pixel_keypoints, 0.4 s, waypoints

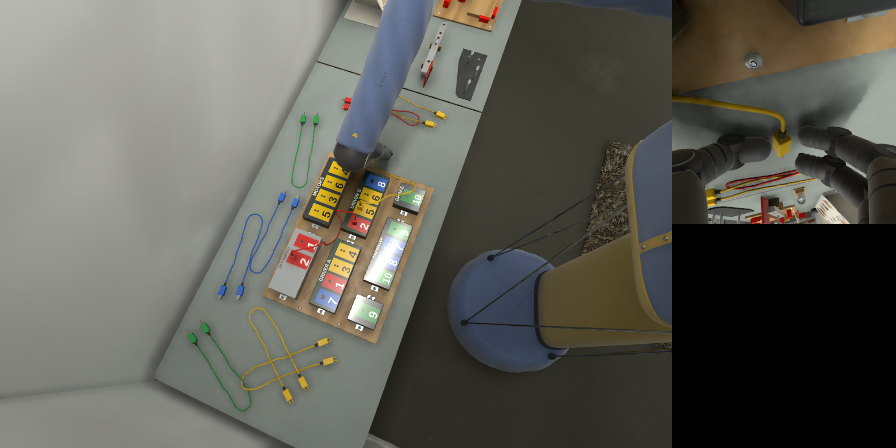R 114 -269 1289, 19 -28 94, -83 -55 0, 24, tips 0 -24 158, 15 23 160, -15 22 160. Base. Camera 2005, -5 -32 -95

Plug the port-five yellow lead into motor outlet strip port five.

R530381504540382504528370504t500500500i500500500m500501500 B500500500
